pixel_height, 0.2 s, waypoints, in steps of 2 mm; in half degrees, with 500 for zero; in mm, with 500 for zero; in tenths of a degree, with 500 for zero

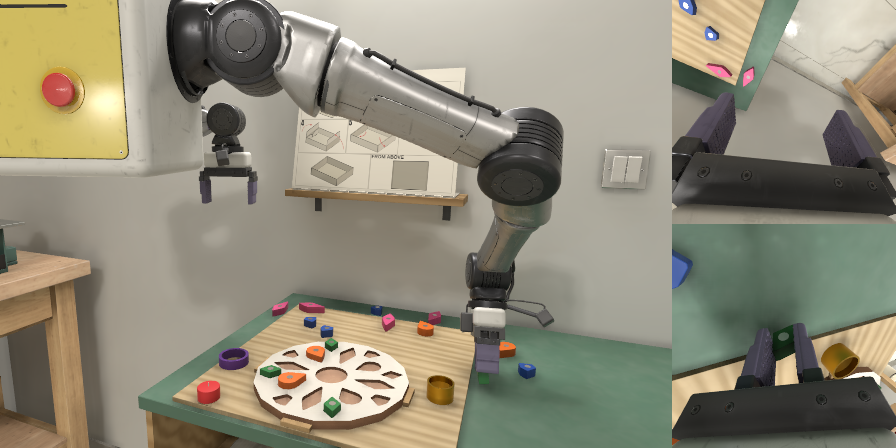R 284 400 765, -6 93 -35, -22 -36 -91, 22. L -242 124 1010, 0 100 0, -100 0 6, 94. Base. Camera 1290, 0 18 98, 100 -1 0

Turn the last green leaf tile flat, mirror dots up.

R483361448501500470478 L228197583
